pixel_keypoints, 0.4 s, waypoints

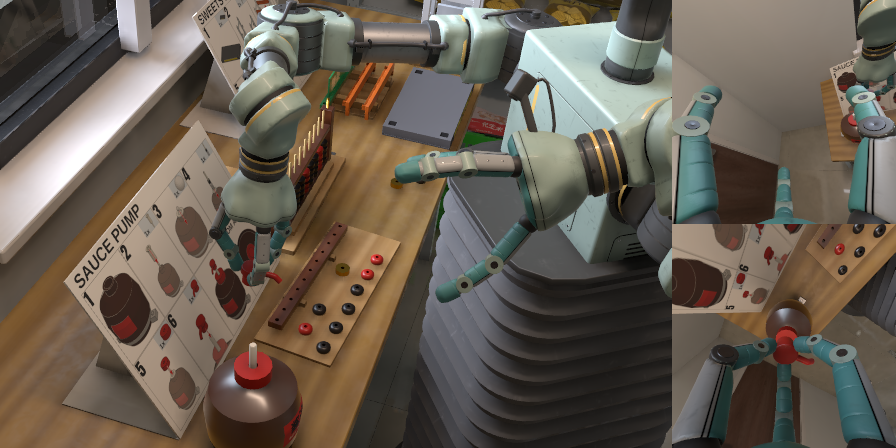R -112 55 1181, -15 81 56, 95 27 -14, 23, tips 0 -18 146, 18 11 146, -17 10 146. L 86 -14 854, -95 26 17, -1 -58 82, 142, tips 0 82 147, 71 -41 147, -71 -41 147. Base. Camera 1079, 6 -77 -63

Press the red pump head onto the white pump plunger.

R418511470406614478426622478t500511495i483491492m516491492 L712427500582410500597554500 B500500500
